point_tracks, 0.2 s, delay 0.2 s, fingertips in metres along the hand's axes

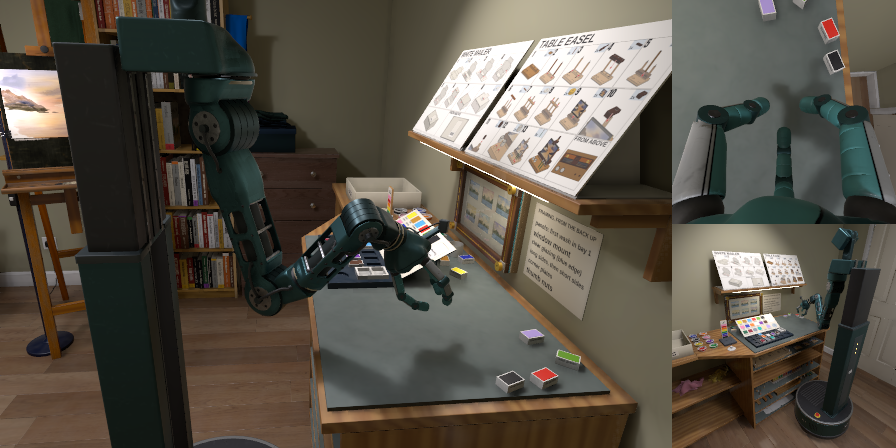R 202 149 860, 55 81 20, -39 46 -80, 39, tips 0 -28 152, 25 15 153, -23 13 152. Base. Camera 1361, 3 -95 -32
0: (403.7, 249.3, 0.836)
1: (437.0, 287.7, 0.884)
2: (431.0, 305.1, 0.837)
3 thumb: (0.000, -0.028, 0.152)
4 index: (0.025, 0.015, 0.153)
5 middle: (-0.023, 0.013, 0.152)
base: (0.000, 0.000, 0.000)

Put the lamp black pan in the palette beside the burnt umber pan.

0: (441.6, 280.4, 0.747)
1: (479.2, 321.0, 0.791)
2: (464.5, 343.4, 0.759)
3 thumb: (0.000, -0.028, 0.153)
5 middle: (-0.023, 0.014, 0.152)
